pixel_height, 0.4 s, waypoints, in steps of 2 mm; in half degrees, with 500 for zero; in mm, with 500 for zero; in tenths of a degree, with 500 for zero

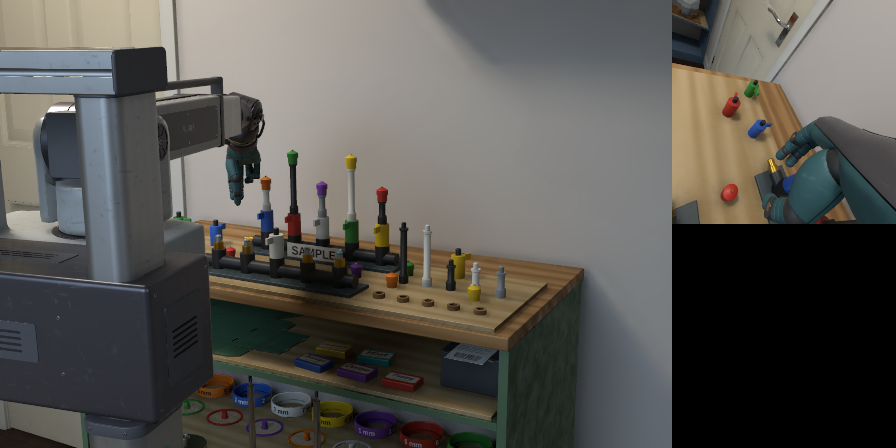R -227 391 1957, 1 100 -1, -13 1 99, 42, tips 15 19 122, 24 76 123, 6 76 123, -8 31 78, -18 32 70. Base. Camera 1384, 0 23 97, 100 1 0

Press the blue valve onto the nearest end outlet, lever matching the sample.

R224196490500448501499t500500500i500500500m500500500r500500500l500500500
